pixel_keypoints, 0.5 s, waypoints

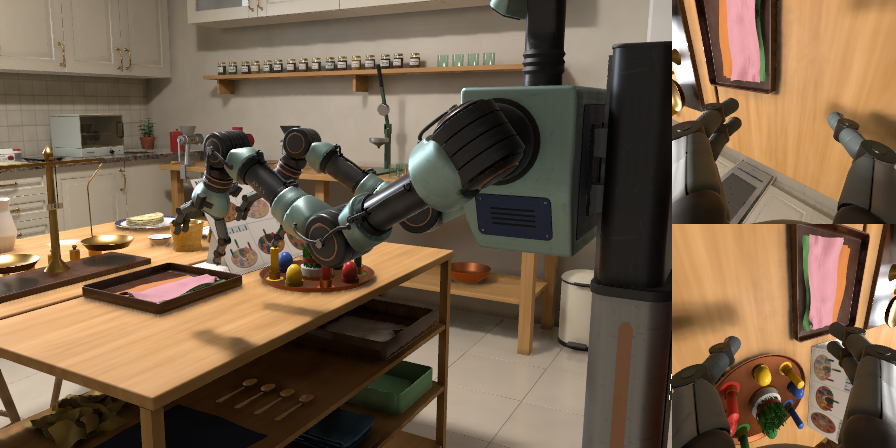R -185 10 1548, -46 83 31, -74 -56 38, 98, tips 0 -58 146, 12 57 147, -12 57 147. L -292 39 1383, -34 80 50, 74 55 -38, 98, tips 0 58 146, 12 -57 147, -12 -57 147. Base. Camera 1226, 0 -98 -18

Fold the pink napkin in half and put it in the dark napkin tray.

done
